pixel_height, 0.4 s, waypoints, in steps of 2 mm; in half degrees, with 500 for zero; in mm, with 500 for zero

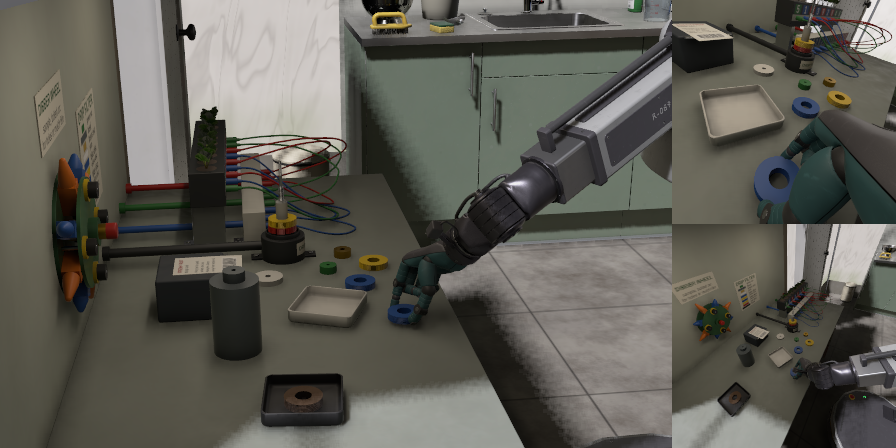R 98 667 1463, -38 90 -21, -43 3 90, 27, tips 15 13 122, 15 76 123, 7 34 82, -8 30 74, -17 31 66. Camera 1486, -1 33 94, 100 2 0

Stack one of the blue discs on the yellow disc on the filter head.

R392275434500500500485t501518496i502480497m500498493r500498494l501499493
